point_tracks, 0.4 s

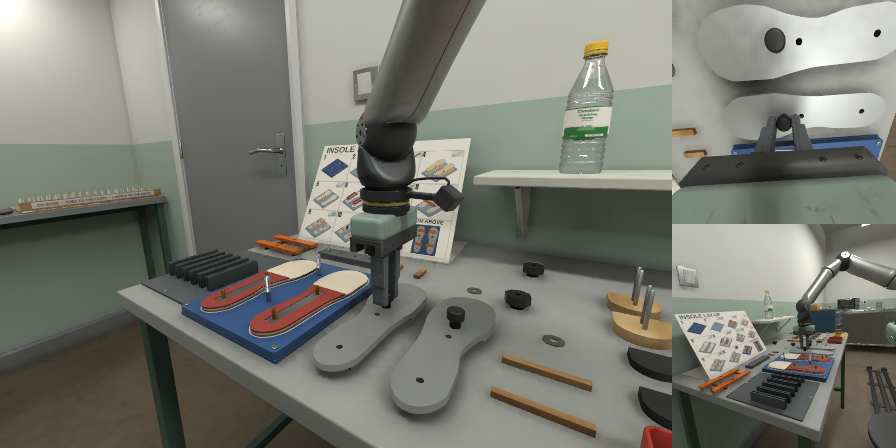R 72 99 449, 3 98 22, -60 20 -78, 21. Base. Camera 222, -3 -98 -22
0: (384.9, 210.1, 0.423)
1: (391.1, 286.5, 0.465)
2: (377.8, 296.9, 0.433)
base: (0.000, 0.000, 0.000)

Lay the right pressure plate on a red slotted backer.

0: (378.6, 163.7, 0.414)
1: (382.2, 247.7, 0.448)
2: (375.3, 251.4, 0.432)
